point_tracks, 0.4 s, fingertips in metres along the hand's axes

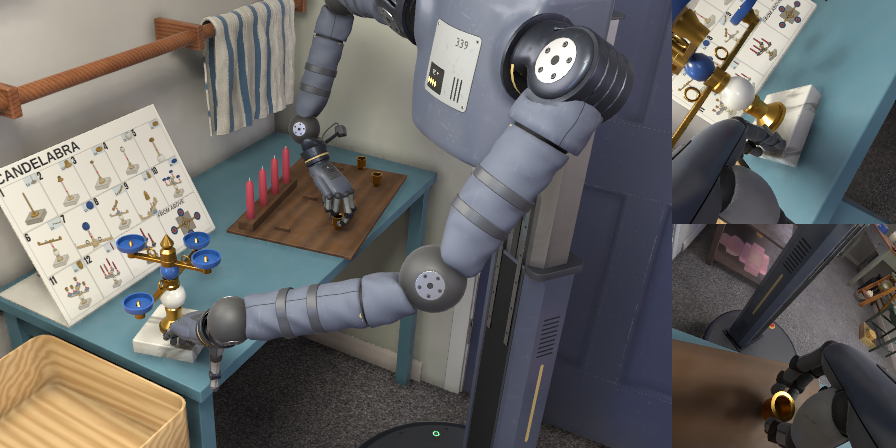R 4 -16 1729, -3 87 49, 69 37 -62, 20, tips 15 29 124, 24 64 125, 6 63 125, -10 40 61, -21 39 55. L -237 239 1288, -20 80 56, 51 58 -64, 96, tips 15 12 123, 21 -99 126, 4 -106 125, -13 -107 122, -28 -104 102. Base. Camera 882, 3 -87 -49
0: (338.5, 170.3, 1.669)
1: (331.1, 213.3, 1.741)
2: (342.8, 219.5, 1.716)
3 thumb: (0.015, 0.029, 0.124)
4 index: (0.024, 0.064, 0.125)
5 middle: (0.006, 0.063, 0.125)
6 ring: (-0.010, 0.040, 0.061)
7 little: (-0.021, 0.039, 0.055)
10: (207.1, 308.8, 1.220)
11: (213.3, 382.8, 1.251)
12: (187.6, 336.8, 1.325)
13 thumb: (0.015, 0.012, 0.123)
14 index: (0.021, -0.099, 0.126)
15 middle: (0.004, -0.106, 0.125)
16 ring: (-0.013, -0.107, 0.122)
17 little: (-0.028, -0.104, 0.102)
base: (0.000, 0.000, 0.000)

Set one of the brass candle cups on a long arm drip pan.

0: (329.0, 156.6, 1.625)
1: (323.8, 202.5, 1.692)
2: (331.5, 206.3, 1.677)
3 thumb: (0.016, 0.042, 0.120)
4 index: (0.023, 0.058, 0.123)
5 middle: (0.006, 0.057, 0.123)
6 ring: (-0.010, 0.041, 0.057)
7 little: (-0.021, 0.040, 0.053)
10: (207.7, 311.0, 1.222)
11: (214.5, 385.2, 1.251)
12: (188.8, 339.7, 1.326)
14 index: (0.022, -0.092, 0.127)
15 middle: (0.004, -0.106, 0.126)
